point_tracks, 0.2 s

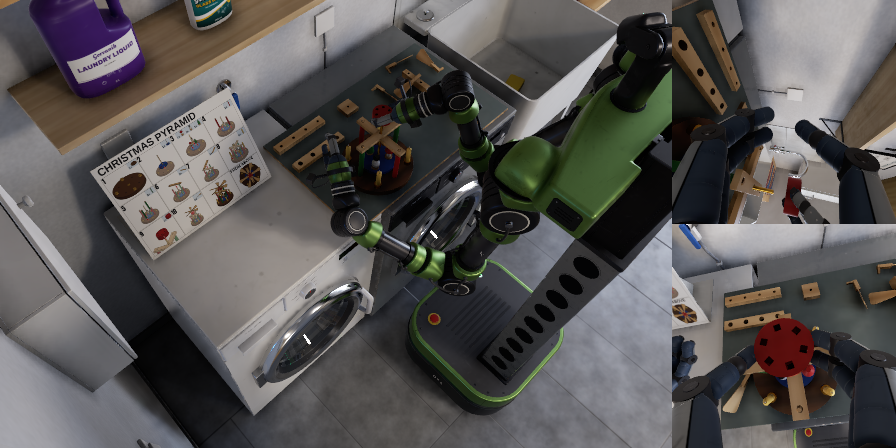R 130 -292 1464, -47 -5 88, 78 -51 38, 49, tips 0 -33 145, 12 33 146, -12 33 146. L -19 -215 1448, -23 -74 64, -2 -65 -76, 21, tips 0 20 145, 12 -18 147, -12 -18 146. Base. Camera 2198, 1 -51 -86
0: (409.6, 108.7, 1.358)
1: (373.8, 120.2, 1.451)
2: (392.8, 109.2, 1.477)
3: (0.000, -0.033, 0.145)
4: (0.012, 0.033, 0.146)
5: (-0.012, 0.033, 0.146)
10: (338.3, 173.0, 1.372)
11: (327.7, 136.5, 1.432)
12: (328.2, 148.2, 1.464)
13: (0.000, 0.020, 0.145)
14: (0.012, -0.018, 0.147)
15: (-0.012, -0.018, 0.146)
base: (0.000, 0.000, 0.000)

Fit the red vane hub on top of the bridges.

0: (409.4, 111.1, 1.364)
1: (376.0, 121.3, 1.460)
2: (390.9, 112.8, 1.481)
3: (0.000, -0.021, 0.142)
4: (0.012, 0.022, 0.144)
5: (-0.012, 0.023, 0.144)
10: (338.3, 172.9, 1.372)
11: (327.7, 136.4, 1.432)
12: (328.2, 148.2, 1.464)
14: (0.012, -0.019, 0.147)
